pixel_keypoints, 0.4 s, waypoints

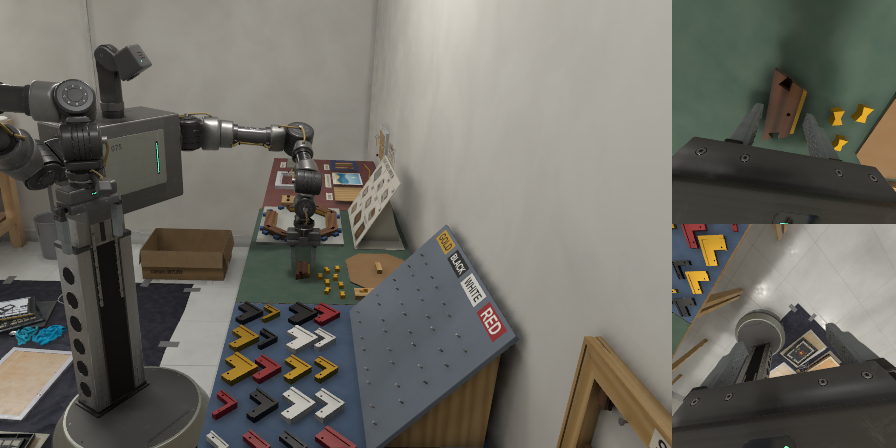R -511 31 1136, -5 93 37, -52 29 -80, 110. L -112 131 1837, -5 93 37, 100 3 5, 56. Base. Camera 1643, 5 -93 -37

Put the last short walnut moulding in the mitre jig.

R252439500 L467517505 B500500500
